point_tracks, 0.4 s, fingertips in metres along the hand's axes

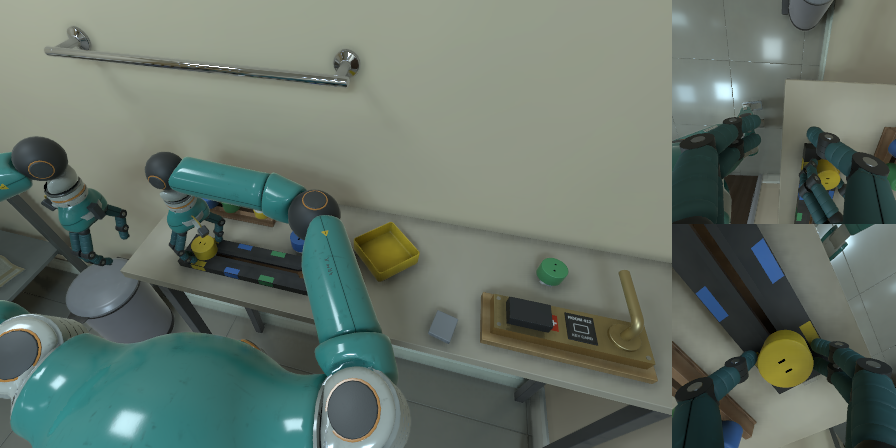R -314 53 857, 3 65 76, -71 55 -44, 59, tips 0 -38 146, 12 37 146, -12 38 147. L -477 47 768, 4 66 75, 28 -73 62, 50, tips 0 34 145, 12 -33 146, -12 -33 146. Base. Camera 705, -4 -66 -75
0: (186.1, 210.9, 0.767)
1: (217.5, 235.8, 0.875)
2: (188.8, 254.7, 0.840)
3 thumb: (0.000, -0.038, 0.146)
4 index: (0.012, 0.037, 0.146)
5 middle: (-0.012, 0.038, 0.147)
10: (79.6, 205.9, 0.678)
11: (122.5, 232.5, 0.790)
12: (100.8, 257.7, 0.747)
13 thumb: (0.000, 0.034, 0.145)
14 index: (0.012, -0.033, 0.146)
15 middle: (-0.012, -0.033, 0.146)
base: (0.000, 0.000, 0.000)

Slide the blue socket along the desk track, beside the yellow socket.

0: (184.4, 198.9, 0.739)
1: (218.0, 226.2, 0.847)
2: (186.4, 245.1, 0.813)
3 thumb: (0.000, -0.040, 0.146)
4 index: (0.012, 0.038, 0.147)
10: (79.8, 206.0, 0.678)
11: (122.7, 232.5, 0.791)
12: (100.8, 257.8, 0.747)
14 index: (0.012, -0.034, 0.146)
15 middle: (-0.012, -0.034, 0.146)
